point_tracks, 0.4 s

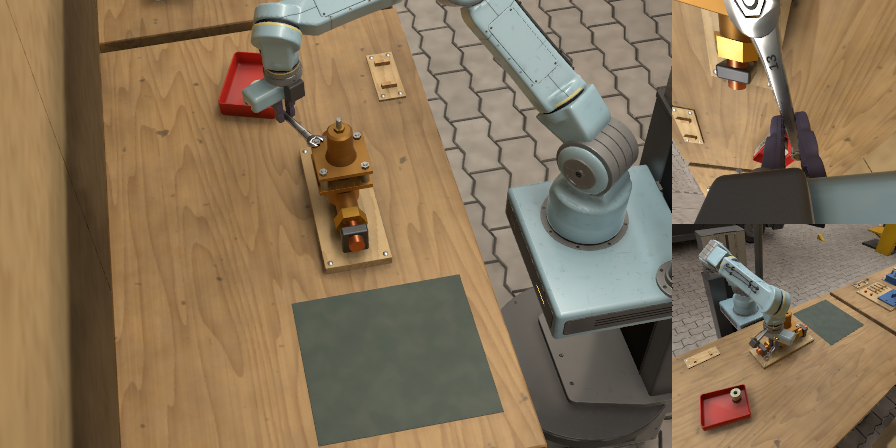R -88 -206 1909, 5 64 77, -80 49 -35, 12. Base. Camera 1480, -5 -64 -77
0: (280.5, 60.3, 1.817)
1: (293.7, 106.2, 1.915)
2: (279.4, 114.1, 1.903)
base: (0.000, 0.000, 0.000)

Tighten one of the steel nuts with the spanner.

0: (305.5, 53.0, 1.825)
1: (316.0, 102.2, 1.917)
2: (305.2, 103.7, 1.916)
